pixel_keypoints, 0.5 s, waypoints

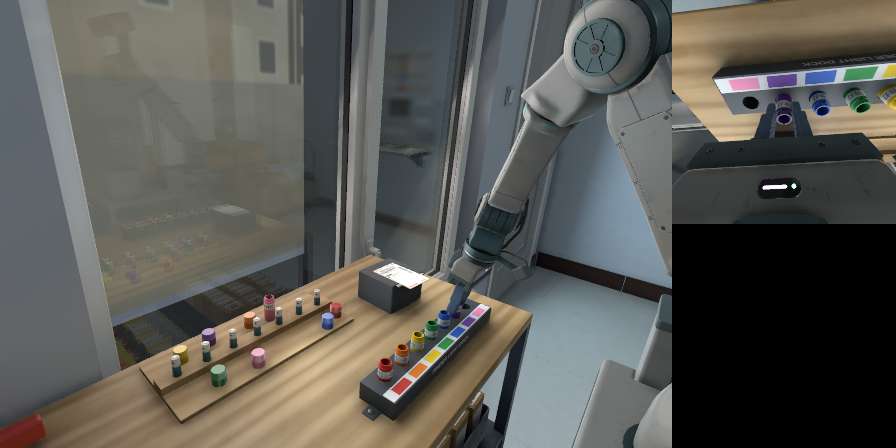R 260 173 808, -20 86 47, -68 23 -70, 23. Base. Camera 485, 2 -94 -33

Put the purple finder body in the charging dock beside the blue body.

R638557504622619500615628508 B500500500
